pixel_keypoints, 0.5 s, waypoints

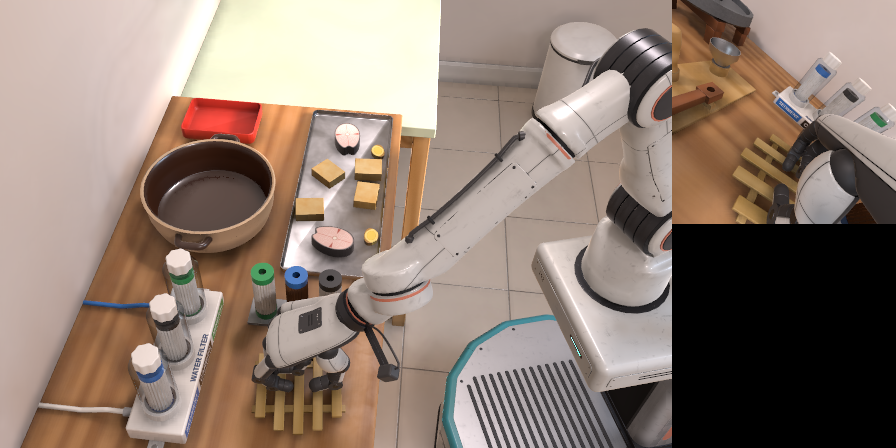R -55 263 1160, -3 67 75, -100 -1 -3, 10, tips 24 44 155, 25 90 157, 9 62 105, -14 57 94, -30 56 85. Base. Camera 1048, 1 -67 -74

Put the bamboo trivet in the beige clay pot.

R464685504473744504457744504t500504500i500495500m500500500r500500500l500500500 B500500500
